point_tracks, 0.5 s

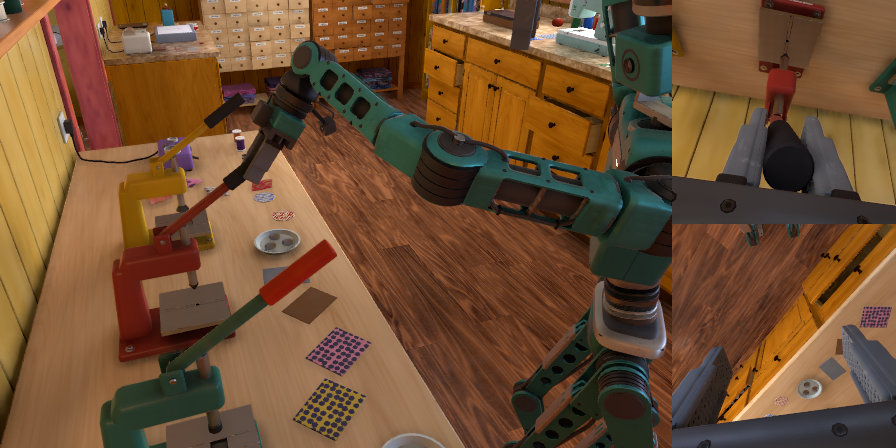R 311 -312 862, 1 86 50, -39 47 -79, 94. L -146 -92 903, -53 81 26, 31 47 -83, 30. Camera 1543, -1 -86 -50
0: (536.2, -47.0, 0.802)
1: (526.6, 28.7, 0.908)
2: (519.1, 41.1, 0.817)
10: (286.0, 110.1, 0.872)
11: (253.2, 175.4, 0.883)
12: (248.2, 164.2, 0.924)

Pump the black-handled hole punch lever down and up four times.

10: (316.4, 153.6, 0.929)
11: (267.0, 199.5, 0.931)
12: (264.7, 194.7, 0.947)
